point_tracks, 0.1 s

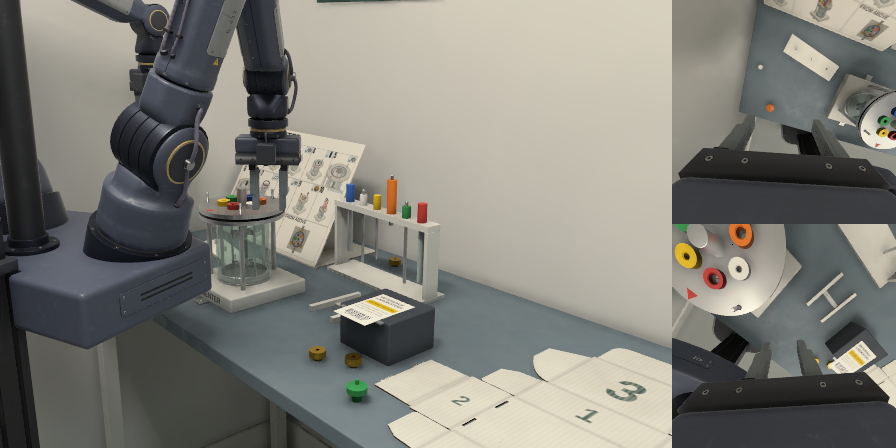R -120 -38 1266, -1 96 27, 100 2 -3, 36. L -399 -220 1569, 0 96 28, 80 17 -58, 82. Base. Camera 1290, 0 -96 -27
0: (267.4, 135.3, 1.234)
1: (252.7, 201.6, 1.267)
2: (284.1, 202.2, 1.266)
10: (152.0, 68.7, 1.536)
11: (170.8, 125.9, 1.539)
12: (141.0, 121.9, 1.598)
base: (0.000, 0.000, 0.000)

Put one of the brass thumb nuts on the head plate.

0: (275.6, 152.8, 1.207)
1: (261.3, 219.4, 1.245)
2: (292.3, 221.3, 1.235)
10: (152.0, 68.6, 1.536)
11: (170.9, 125.8, 1.539)
12: (141.0, 121.8, 1.598)
